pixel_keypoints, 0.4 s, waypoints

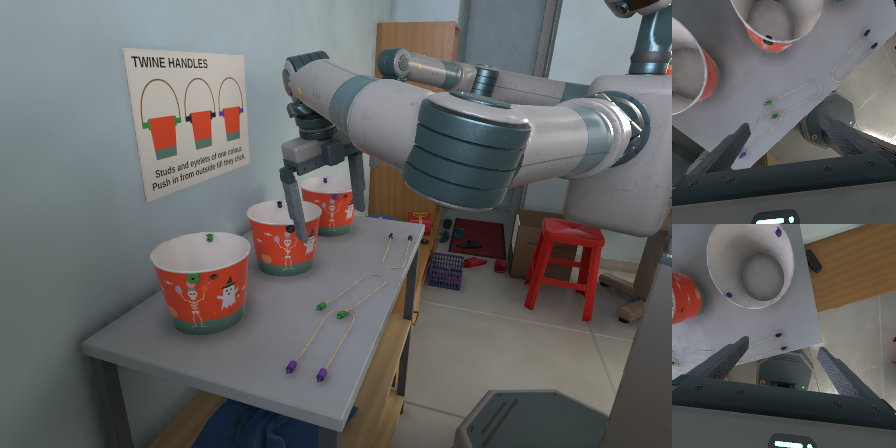R 152 -185 1176, -1 94 35, 69 -25 68, 128. L -8 -10 777, 13 86 50, 77 -40 49, 128. Base. Camera 470, 2 -93 -35

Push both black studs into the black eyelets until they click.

R554339500535408500566397500 L506402667547463618483492690
